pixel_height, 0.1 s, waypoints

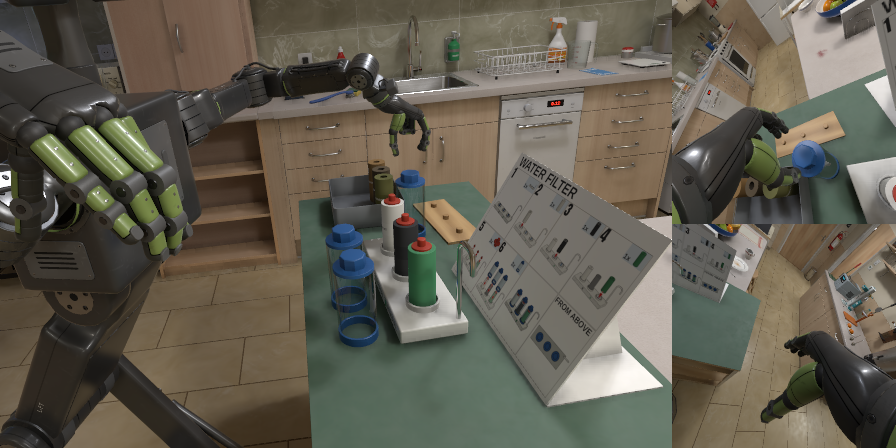R -179 132 310, 0 100 0, 98 0 -19, 96, tips 15 -12 123, 21 106 124, 4 106 125, -13 107 122, -28 104 102. L 152 355 1174, 1 100 -1, -92 0 -38, 58, tips 15 -10 124, 23 -83 125, 6 -83 126, -10 -41 66, -21 -39 60. Base. Camera 595, -4 42 91, 100 9 0

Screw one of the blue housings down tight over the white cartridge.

R097227462 L408148237500500500501t500500500i500499500m500500500r500500499l500499499 B500500500
